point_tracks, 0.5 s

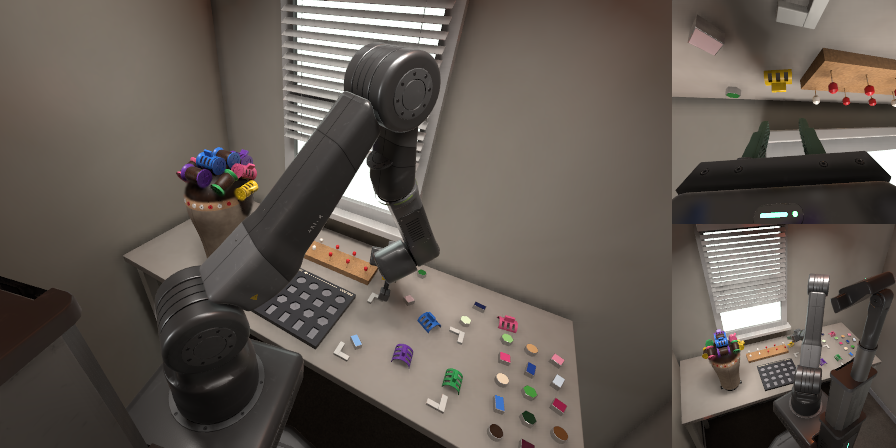R 160 95 916, 16 5 99, -97 -16 16, 42. Base. Camera 672, 6 -83 -56
0: (391.7, 258.6, 0.798)
1: (401.8, 257.9, 0.911)
2: (380.2, 254.2, 0.921)
base: (0.000, 0.000, 0.000)

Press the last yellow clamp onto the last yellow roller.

0: (392.1, 264.2, 0.816)
1: (403.0, 262.4, 0.929)
2: (381.9, 257.9, 0.940)
